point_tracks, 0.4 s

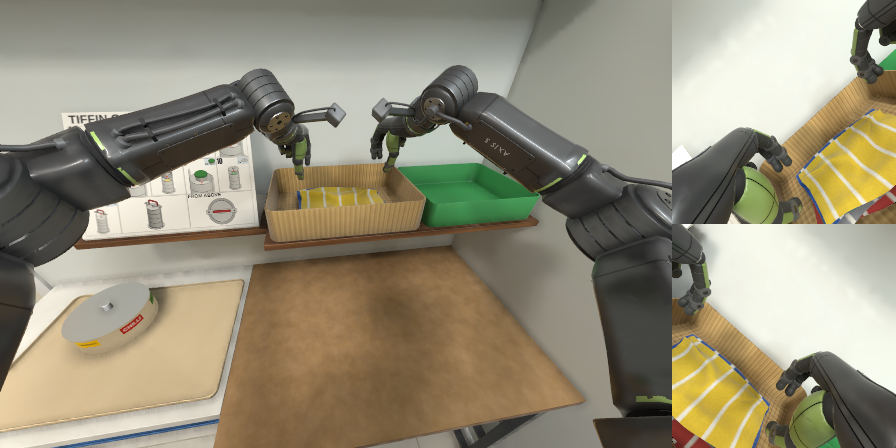R 115 -159 563, -9 62 78, -29 -77 57, 38, tips 15 20 124, 24 73 125, 7 74 125, -10 40 66, -22 40 59. L -81 -137 543, 1 62 79, -4 79 -62, 38, tips 15 -20 124, 23 -73 125, 6 -74 125, -10 -40 66, -21 -39 59. Base. Head -9 34. Camera 1450, 0 -82 -57
0: (395.1, 111.6, 0.469)
1: (385.7, 166.9, 0.546)
2: (376.4, 152.9, 0.580)
3: (0.015, 0.020, 0.124)
4: (0.024, 0.073, 0.125)
5: (0.007, 0.074, 0.125)
6: (-0.010, 0.040, 0.066)
7: (-0.022, 0.040, 0.059)
10: (293.8, 117.4, 0.448)
11: (299.8, 174.2, 0.525)
12: (302.9, 159.0, 0.561)
13: (0.015, -0.020, 0.124)
14: (0.023, -0.073, 0.125)
15: (0.006, -0.074, 0.125)
16: (-0.010, -0.040, 0.066)
17: (-0.021, -0.039, 0.059)
base: (0.000, 0.000, 0.000)
head: (-0.150, 0.602)

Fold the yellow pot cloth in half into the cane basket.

0: (406.6, 111.2, 0.426)
1: (396.2, 173.6, 0.498)
2: (382.7, 154.4, 0.540)
3: (0.015, 0.013, 0.124)
4: (0.024, 0.081, 0.125)
5: (0.007, 0.081, 0.125)
7: (-0.021, 0.039, 0.059)
10: (288.4, 118.3, 0.404)
11: (295.1, 183.0, 0.474)
12: (299.7, 161.4, 0.521)
13: (0.015, -0.012, 0.124)
14: (0.023, -0.082, 0.125)
15: (0.006, -0.082, 0.125)
